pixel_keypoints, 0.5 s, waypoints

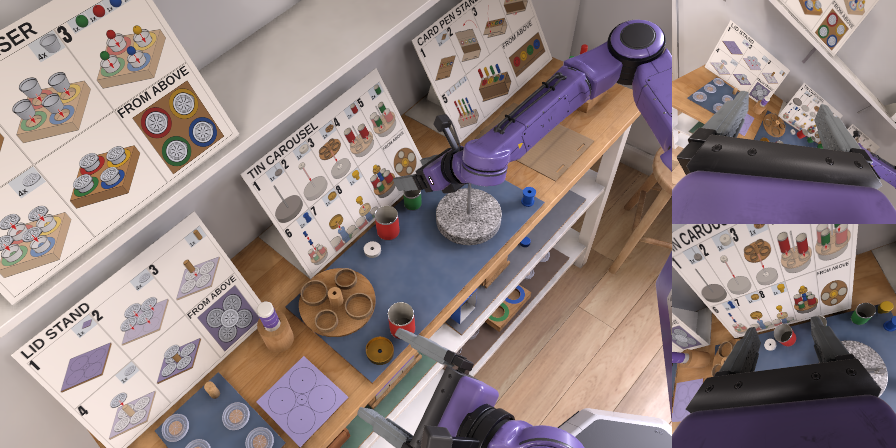R 162 -104 1252, -49 3 87, 74 -52 43, 72. L 66 185 730, -67 -29 68, 44 -90 5, 94. Camera 1173, -15 -60 -79

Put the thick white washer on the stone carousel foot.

R572457521536464540573447519 L634804500
